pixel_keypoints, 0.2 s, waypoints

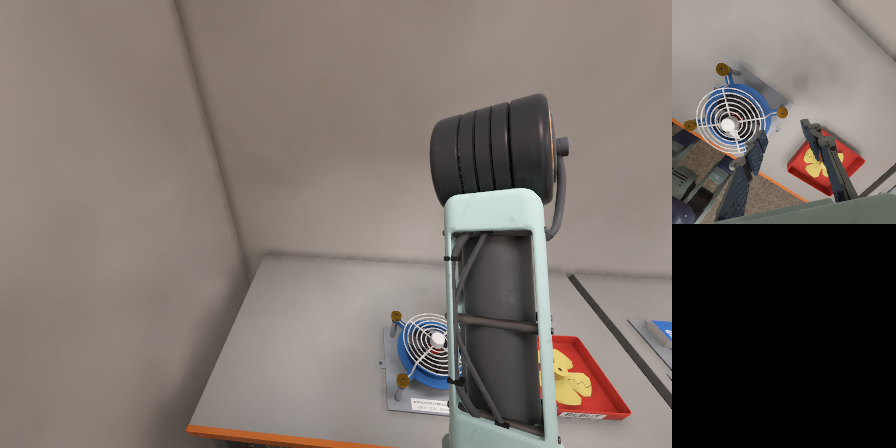R 354 165 695, 0 82 58, 68 -42 59, 60. Base. Camera 1575, 0 -81 -59

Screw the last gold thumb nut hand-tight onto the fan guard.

R656540491639611483641578501 B500500500
